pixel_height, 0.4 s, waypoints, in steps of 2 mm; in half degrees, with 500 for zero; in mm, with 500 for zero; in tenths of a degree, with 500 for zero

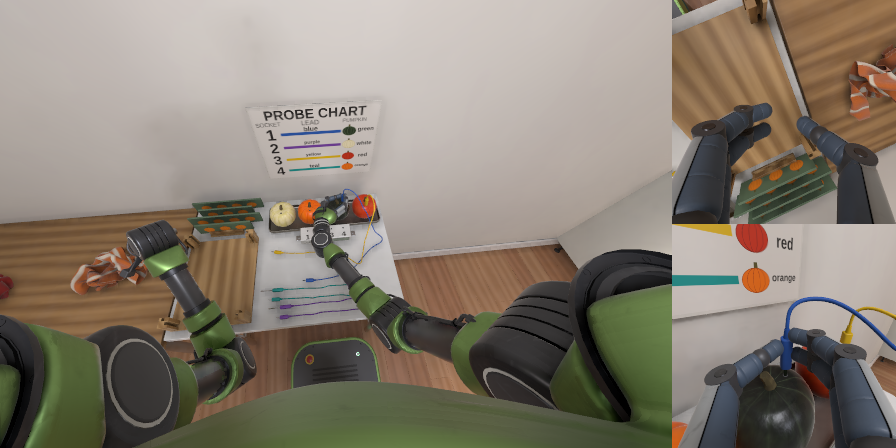R 22 713 587, 56 3 83, 83 -11 -55, 5, tips 0 -9 144, 12 13 146, -12 13 147. L -527 658 268, -20 98 -2, -92 -18 36, 26, tips 0 22 145, 12 -21 147, -12 -21 147. Base. Camera 1702, 0 84 54, 100 0 0

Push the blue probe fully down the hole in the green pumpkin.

R340199484499500501495t500518490i500484493m500481492 L166264522500500500500t500500501i500500500m500500500 B500500500
